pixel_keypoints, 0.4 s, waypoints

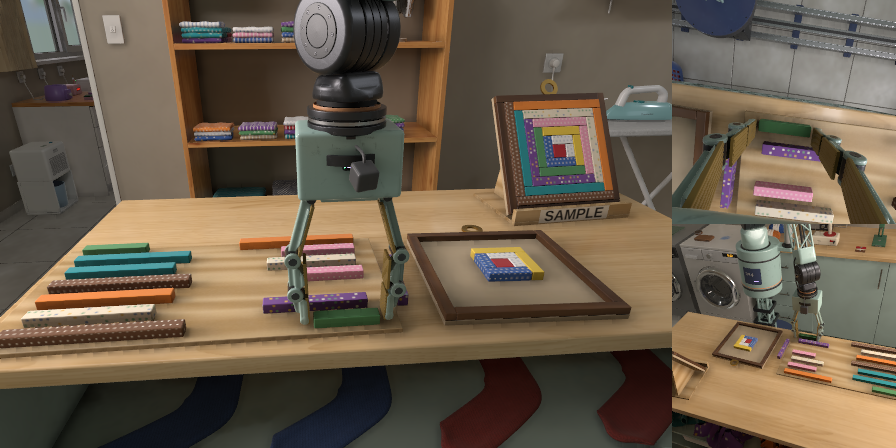R 14 107 596, 1 92 40, -100 4 -8, 100. Base. Camera 371, 0 -92 -40

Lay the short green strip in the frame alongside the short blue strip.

R509497501545614500472620503
